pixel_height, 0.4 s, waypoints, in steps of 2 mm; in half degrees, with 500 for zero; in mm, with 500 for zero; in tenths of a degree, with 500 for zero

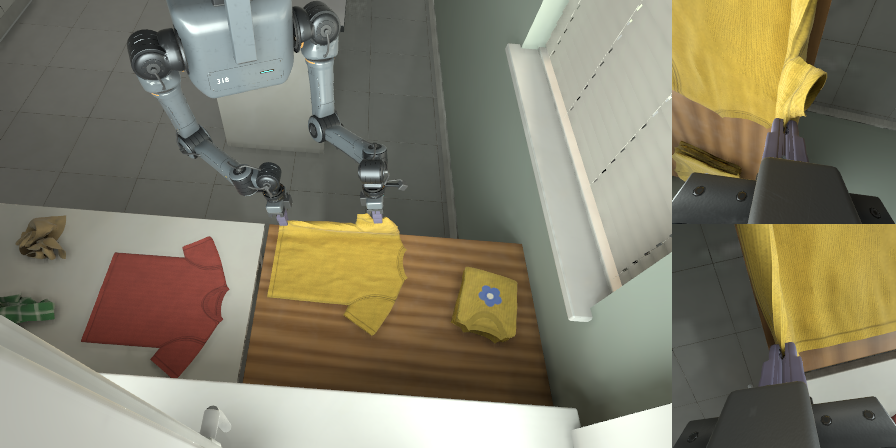R -116 1253 802, 17 98 -12, -10 -11 -99, 5. L 197 1194 783, 21 97 -16, 10 14 99, 4. Base. Camera 2093, 4 84 53, 100 -5 0

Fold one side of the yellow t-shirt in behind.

R282223419500500500502 L377230446502500504496 B500500500
